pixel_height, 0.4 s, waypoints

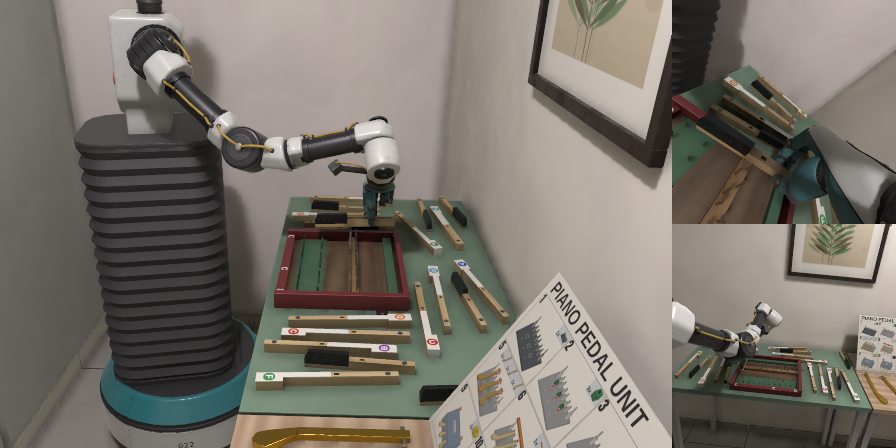R 96 580 1299, 2 100 6, 2 -6 100, 7, tips 15 35 124, 24 57 126, 7 57 126, -10 43 56, -22 42 51. Base. Camera 665, 1 42 91, 100 -2 0

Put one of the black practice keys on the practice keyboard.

R370222073500500498493t502515495i499493498m499493497r500500500l500500500 B500500500
